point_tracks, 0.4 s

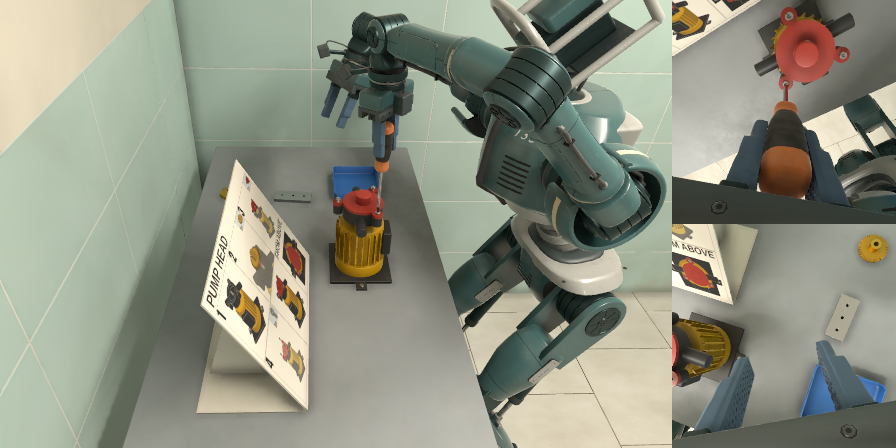R -5 -250 1228, -37 86 36, -53 -51 67, 56. L 93 -147 997, 2 82 57, 63 -45 64, 29. Base. Camera 808, 3 -80 -59
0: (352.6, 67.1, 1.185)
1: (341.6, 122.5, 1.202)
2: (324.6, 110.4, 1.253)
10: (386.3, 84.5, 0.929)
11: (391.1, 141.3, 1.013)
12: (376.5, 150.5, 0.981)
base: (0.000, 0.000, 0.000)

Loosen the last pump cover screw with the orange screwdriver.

0: (352.4, 67.2, 1.185)
1: (341.5, 122.6, 1.202)
2: (324.4, 110.5, 1.253)
10: (385.4, 87.4, 0.926)
11: (381.8, 144.4, 1.007)
12: (385.8, 149.3, 0.992)
